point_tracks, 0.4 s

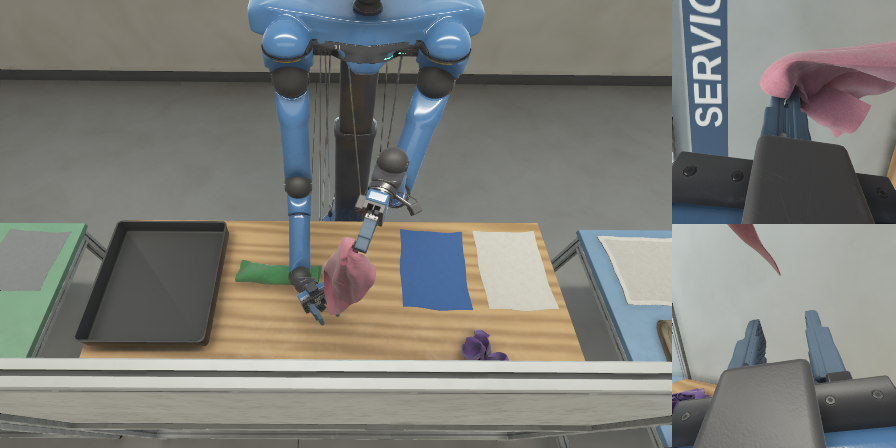R -23 269 1077, 45 39 -80, -86 42 -28, 40. L 58 50 828, -36 89 -27, 9 32 94, 2. Base. Camera 1278, 1 -54 -84
0: (311.0, 292.3, 1.174)
1: (336.0, 309.3, 1.086)
2: (318.3, 319.4, 1.069)
10: (378.0, 198.7, 0.860)
11: (360.8, 246.4, 0.838)
12: (360.6, 243.8, 0.817)
base: (0.000, 0.000, 0.000)

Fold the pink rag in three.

hold
